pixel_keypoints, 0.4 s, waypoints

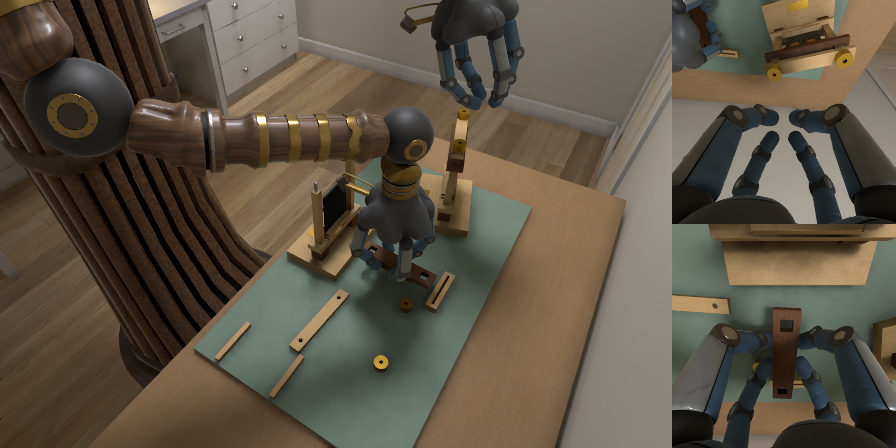R 106 69 846, 2 70 71, 98 -16 13, 38, tips 0 -30 178, 30 5 177, 4 28 177, -29 -4 177. L 260 -224 763, 35 79 51, -24 -46 86, 26, tips 0 23 178, 23 0 179, 0 -23 179, -23 0 179. Base. Camera 720, -2 -70 -72

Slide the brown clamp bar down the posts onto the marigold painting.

R560482495544553497565547494t500511495i488486495m488489495r511513495 L637196495642297499658307493t500501500i500500500m500500500r500500500 B500500500
